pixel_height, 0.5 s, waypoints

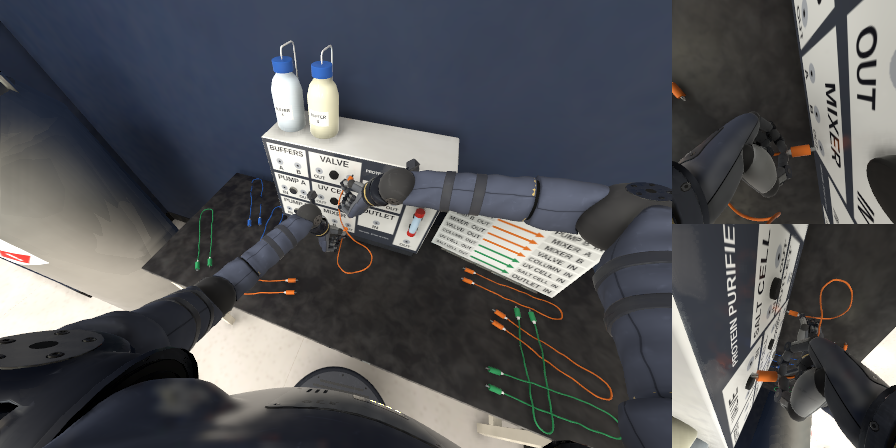R 14 440 475, -69 17 70, 16 98 -9, 0, tips 18 38 106, 24 51 108, 7 45 63, -10 43 56, -22 42 51. L 33 675 469, 85 50 17, 52 -86 -3, 0, tips 16 -38 106, 20 -52 108, 7 -44 65, -10 -42 59, -21 -41 53. Base. Head 11 52. Camera 762, 0 78 62, 100 0 0

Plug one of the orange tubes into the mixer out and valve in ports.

R340188322t500509495i497493495m500500501r500499500l500500500 L345237087t502497499i500504497m500500500r500500500l500500500 B500500500
